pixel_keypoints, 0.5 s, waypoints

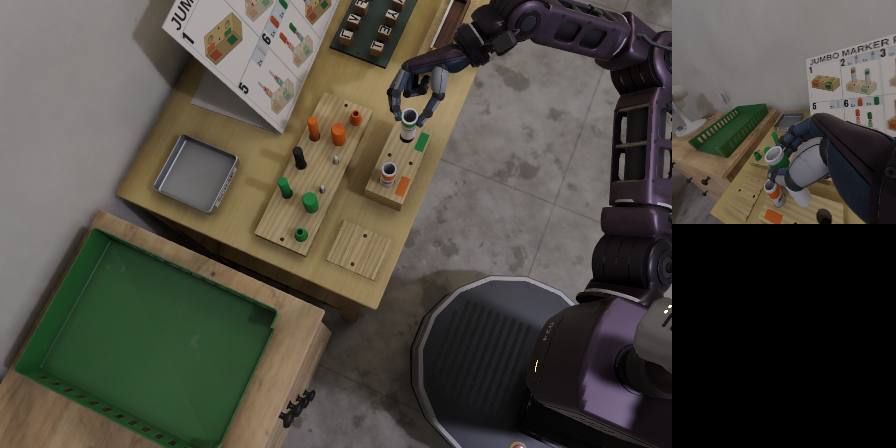R 110 -161 781, -26 90 34, -94 -32 12, 18, tips 13 23 104, 20 54 105, 6 54 105, -8 35 47, -18 35 43. Base. Camera 920, -3 -24 -97

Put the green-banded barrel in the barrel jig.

R598220610581333574567327571t502516495i499493498m500493497r500499501l500500500 B500500500
